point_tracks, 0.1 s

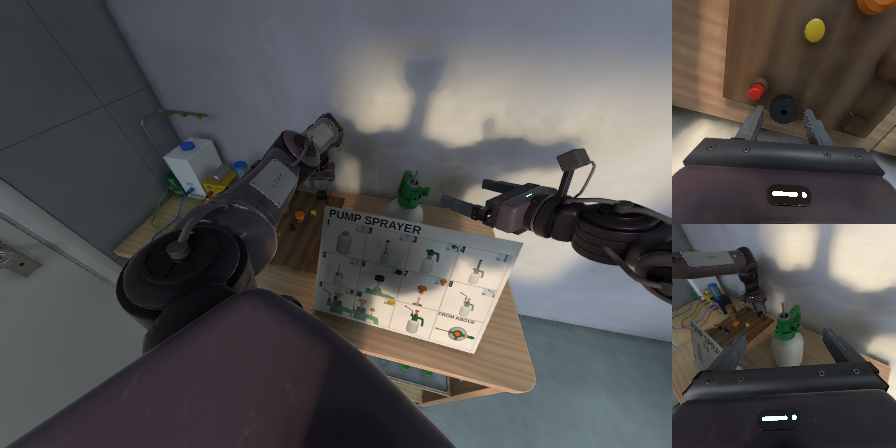R 277 -65 467, -41 -37 83, 90 -33 29, 110. L -59 -134 902, 0 64 77, -100 -1 1, 57. Base. Head 48 48. Camera 627, 0 -66 -75
0: (534.0, 210.3, 0.367)
1: (444.3, 201.2, 0.448)
2: (489.5, 183.2, 0.486)
10: (318.6, 164.8, 0.810)
11: (310.8, 189.6, 0.903)
12: (329.9, 189.8, 0.902)
base: (0.000, 0.000, 0.000)
head: (0.843, 0.840)

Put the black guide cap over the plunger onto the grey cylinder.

0: (534.0, 210.4, 0.367)
1: (444.4, 201.2, 0.448)
2: (489.5, 183.1, 0.486)
10: (318.9, 168.0, 0.820)
11: (311.5, 192.2, 0.913)
12: (329.7, 192.4, 0.912)
head: (0.840, 0.839)
